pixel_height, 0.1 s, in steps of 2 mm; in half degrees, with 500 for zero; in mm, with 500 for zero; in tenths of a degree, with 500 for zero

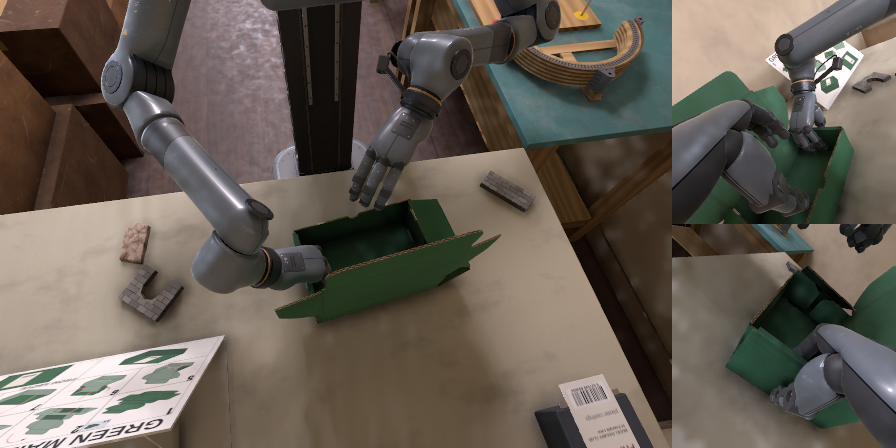R -51 693 251, 4 100 2, 96 -5 28, 3, tips 17 35 124, 24 54 126, 6 55 124, -13 56 121. L 62 552 368, -24 94 -25, 43 33 84, 68, tips 17 -5 123, 27 -89 125, 6 -89 124, -16 -89 121. Base. Camera 1520, 1 89 46, 100 -1 0

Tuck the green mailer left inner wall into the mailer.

R306274414500500500497t505536482i498477489m500490495r500494497 L392180485495516503499t500499500i500501500m500500500r500500500 B500500500
